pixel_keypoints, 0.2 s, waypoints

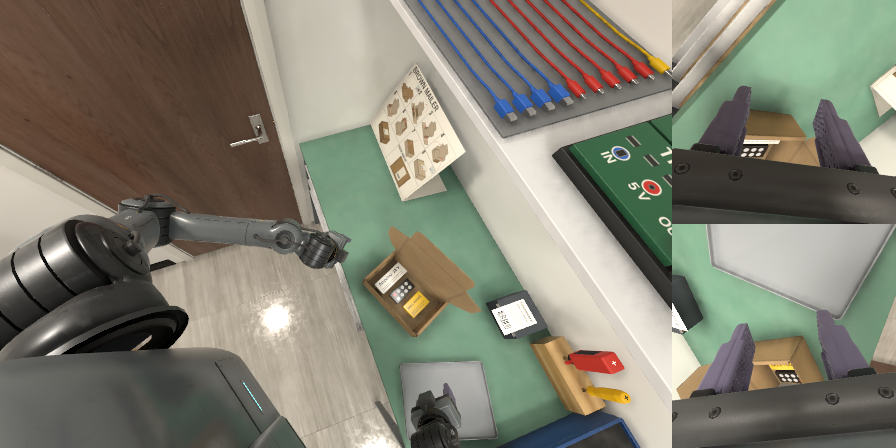R 253 436 695, 34 11 93, -82 52 24, 59. L 15 76 847, 30 6 95, 48 -88 -9, 59. Base. Camera 970, 0 -39 -92

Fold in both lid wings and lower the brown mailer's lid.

R611776505621729507594749504 L501519500520507499506538499 B500500500
